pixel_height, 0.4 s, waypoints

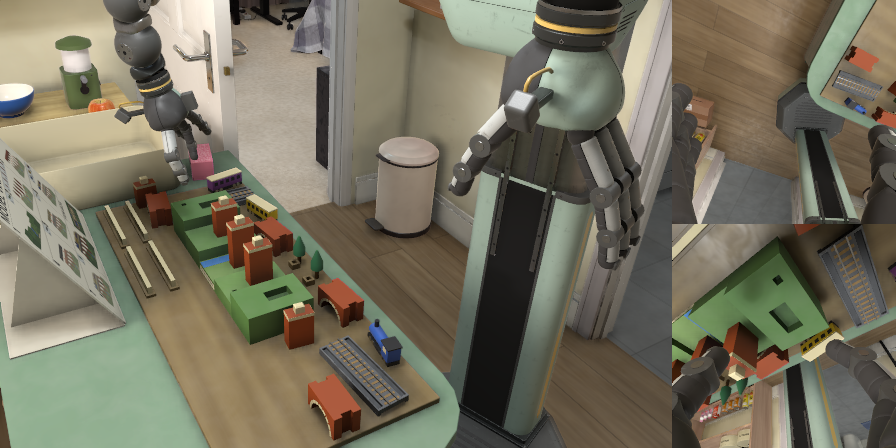R -266 559 1111, 27 96 3, 1 -4 100, 74, tips 0 -52 145, 23 103 129, 0 40 147, -23 102 129. L 181 285 492, 0 100 0, -76 0 65, 126, tips 0 76 145, 23 -74 147, 0 -74 147, -23 -74 147. Base. Camera 729, 1 53 85, 100 -2 0

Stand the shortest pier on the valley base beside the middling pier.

R172155166502535509470t500514500i500500500m500482500r500500500 L536207444500500500500 B500500500
